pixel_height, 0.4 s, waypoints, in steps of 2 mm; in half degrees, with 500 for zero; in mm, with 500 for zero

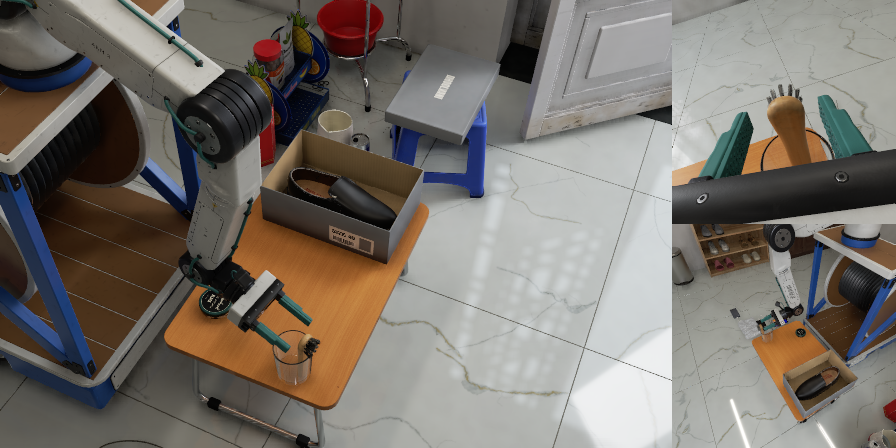R -64 1325 870, 79 32 -53, -56 0 -83, 62. Camera 1749, 1 76 65, 100 -1 0

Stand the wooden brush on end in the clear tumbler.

R274307235512500517500
